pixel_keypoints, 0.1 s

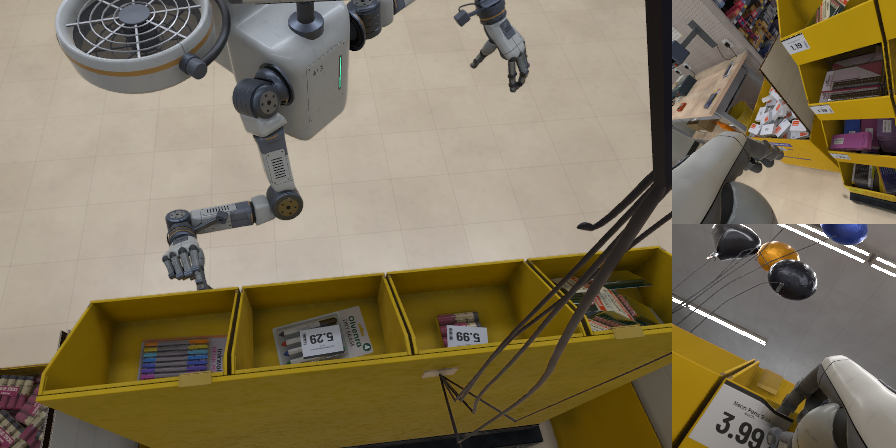R -280 132 1045, 39 87 -29, 5 -34 -94, 0, tips 15 37 124, 16 60 125, 7 43 74, -10 40 66, -22 39 60. L 394 -370 1239, -1 51 86, -75 -57 33, 96, tips 15 12 123, 21 -106 124, 4 -106 125, -13 -107 122, -28 -104 102. Camera 1323, 1 -51 -86

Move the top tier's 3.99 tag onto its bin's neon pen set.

R349517499367595501364590495t500504500i500501500m500500499r500500500l500500500 L671217500
